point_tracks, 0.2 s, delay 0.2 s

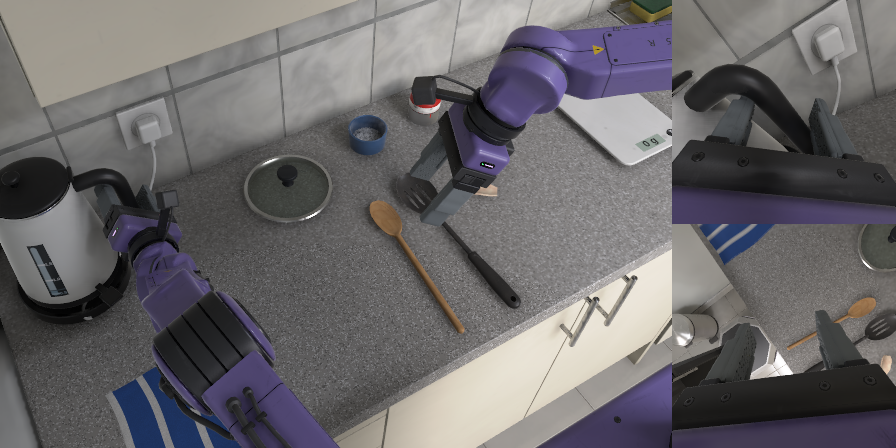R 117 -40 887, -44 59 68, -9 -78 62, 66. L -329 -49 1089, -48 -63 61, 70 14 70, 60. Camera 992, 0 -62 -79
0: (483.4, 126.5, 0.806)
1: (434.0, 218.0, 0.860)
2: (422.1, 166.5, 0.914)
10: (147.5, 241.3, 1.016)
11: (145.5, 195.5, 1.117)
12: (98.5, 186.4, 1.061)

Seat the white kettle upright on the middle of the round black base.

0: (486.4, 127.1, 0.804)
1: (436.5, 218.6, 0.858)
2: (424.4, 166.9, 0.912)
10: (151.0, 237.9, 1.017)
11: (143.3, 192.4, 1.114)
12: (101.6, 183.3, 1.059)
